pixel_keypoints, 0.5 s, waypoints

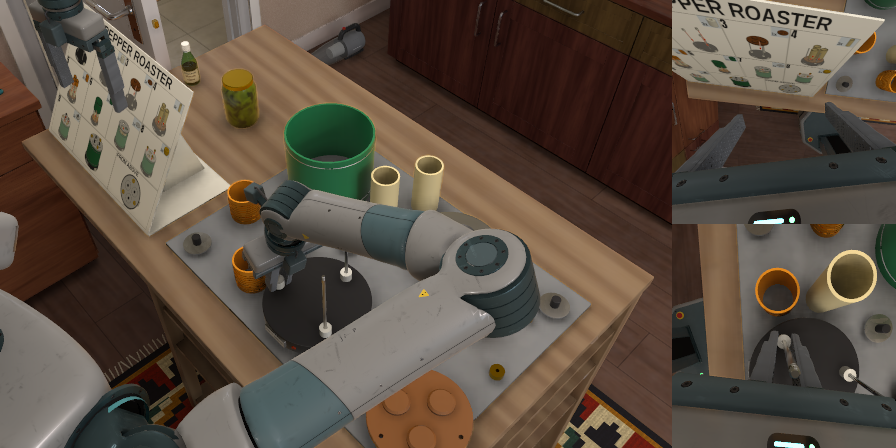R -104 101 1218, -14 47 87, 84 -41 35, 19. L -445 -243 1232, 1 66 75, 84 40 -36, 128. Base. Camera 1056, -1 -66 -75

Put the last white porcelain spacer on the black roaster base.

R447548510434596510450583508 L238215500 B500500500
